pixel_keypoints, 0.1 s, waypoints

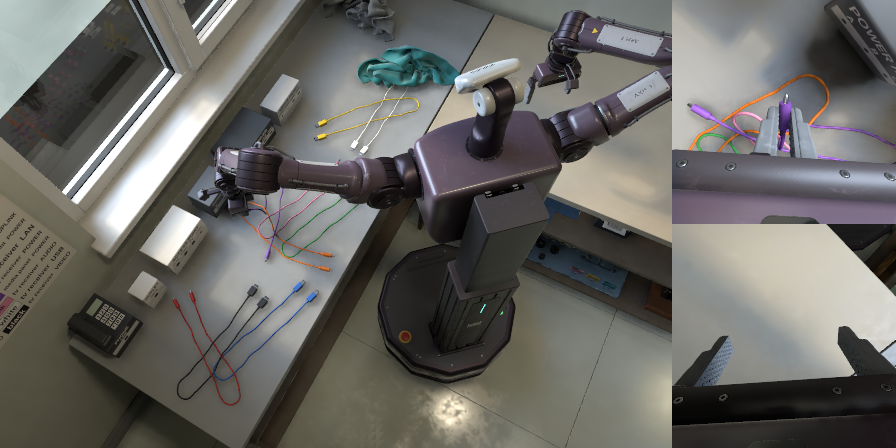R 610 -375 1592, 8 43 90, -97 25 -2, 110. L -277 -42 1676, 8 42 90, -16 -89 43, 11. Base. Camera 1561, -8 -42 -90

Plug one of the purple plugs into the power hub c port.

R721263500730297500688313500 L401426525411450522409458526 B500500500
